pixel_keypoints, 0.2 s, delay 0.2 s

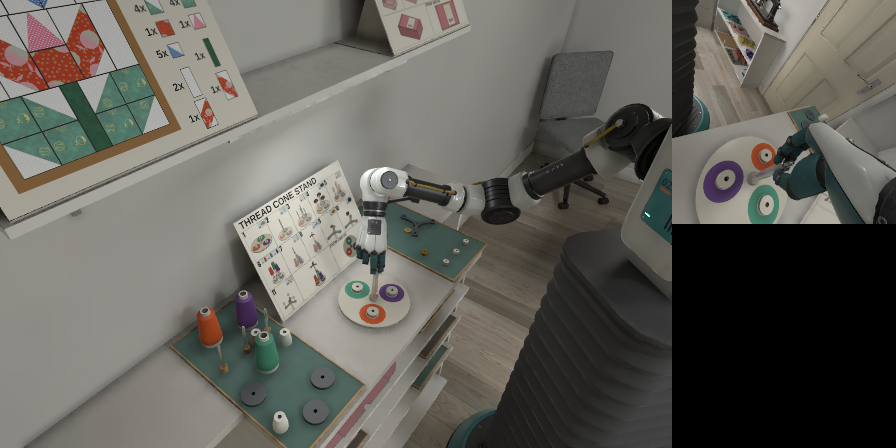R 108 113 1182, -1 79 61, -9 60 -79, 5, tips 15 36 124, 24 56 125, 6 57 125, -9 40 61, -21 40 55. Base. Camera 941, 1 -80 -61

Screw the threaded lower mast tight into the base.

R543509500542560495537563505t503526489i497488495m499487493r499501496l500501497 B500500500
